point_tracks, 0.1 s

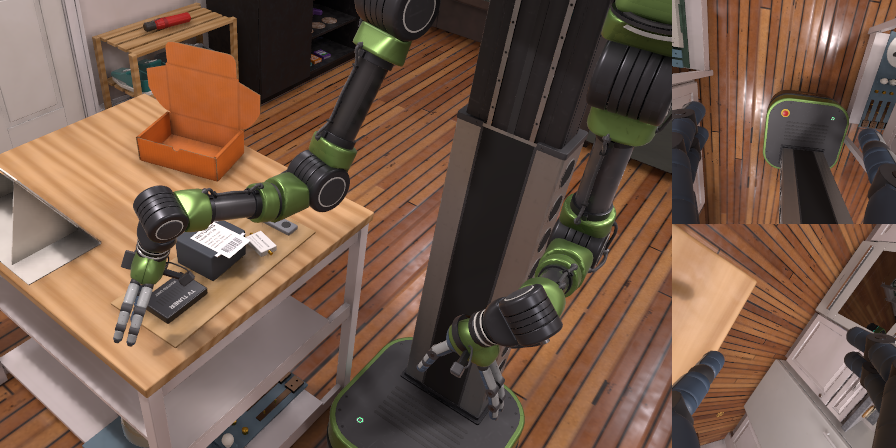R -376 186 1189, -30 95 8, 16 13 -98, 105, tips 0 -62 146, 12 61 147, -12 60 147. L 219 288 1151, -9 80 59, -81 -41 42, 126, tips 0 75 145, 12 -74 147, -12 -74 147. Base. Camera 1051, 6 -78 -63
0: (148.2, 262.6, 1.179)
1: (135.1, 315.2, 1.250)
2: (124.6, 334.7, 1.128)
3: (0.000, -0.062, 0.146)
4: (0.012, 0.061, 0.147)
5: (-0.012, 0.060, 0.147)
10: (473.0, 338.4, 1.080)
11: (422.5, 364.6, 1.182)
12: (495.8, 406.8, 1.121)
13: (0.000, 0.075, 0.145)
14: (0.012, -0.074, 0.147)
15: (-0.012, -0.074, 0.147)
base: (0.000, 0.000, 0.000)

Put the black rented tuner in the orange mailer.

0: (150.1, 252.3, 1.219)
1: (139.2, 297.1, 1.305)
2: (149.2, 325.0, 1.198)
3: (0.000, -0.061, 0.146)
5: (-0.012, 0.061, 0.147)
10: (473.0, 338.4, 1.080)
11: (422.5, 364.6, 1.182)
12: (495.7, 406.8, 1.121)
13: (0.000, 0.075, 0.146)
